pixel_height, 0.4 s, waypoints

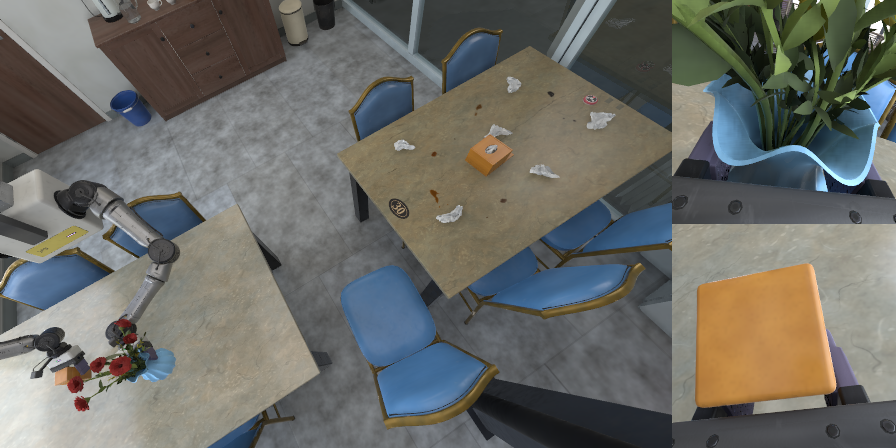R -1198 1135 -68, 30 64 -71, -92 0 -39, 50. L -838 1041 -37, 73 3 -69, -69 0 -73, 68. Base. Camera 1248, -11 90 42, 99 13 0

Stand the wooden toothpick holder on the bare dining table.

R083370087500481500490 L128378178501533500490
